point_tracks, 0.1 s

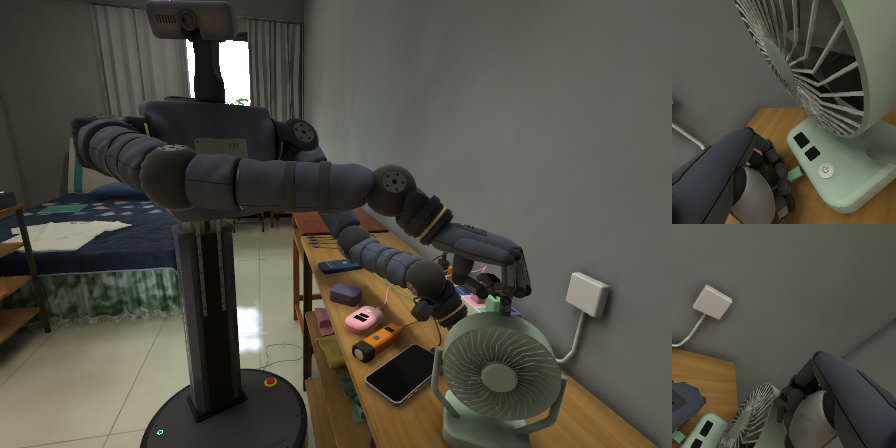R 227 115 460, 27 96 8, 90 -22 -38, 0, tips 21 44 80, 17 51 125, 7 44 74, -10 40 66, -21 35 61. L 262 299 584, 5 99 9, -87 0 49, 0, tips 17 -38 106, 19 -52 109, 7 -45 63, -10 -43 56, -22 -42 51. Base. Camera 442, 3 -96 -28
0: (479.9, 222.8, 0.450)
1: (492.2, 307.4, 0.463)
2: (508.0, 305.6, 0.456)
3: (0.021, 0.044, 0.080)
4: (0.017, 0.051, 0.125)
5: (0.007, 0.044, 0.074)
6: (-0.010, 0.040, 0.066)
7: (-0.021, 0.035, 0.061)
10: (484.4, 327.9, 0.573)
11: (478.9, 392.8, 0.589)
12: (491.4, 395.7, 0.579)
13: (0.017, -0.038, 0.106)
14: (0.019, -0.052, 0.109)
15: (0.007, -0.045, 0.063)
16: (-0.010, -0.043, 0.056)
17: (-0.022, -0.042, 0.051)
base: (0.000, 0.000, 0.000)

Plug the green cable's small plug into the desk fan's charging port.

0: (481.9, 222.4, 0.449)
1: (493.4, 307.3, 0.462)
2: (509.3, 305.6, 0.455)
4: (0.018, 0.048, 0.124)
10: (485.0, 328.9, 0.572)
11: (479.4, 393.8, 0.588)
12: (491.9, 396.7, 0.578)
13: (0.020, -0.053, 0.098)
14: (0.022, -0.038, 0.099)
15: (0.006, -0.045, 0.063)
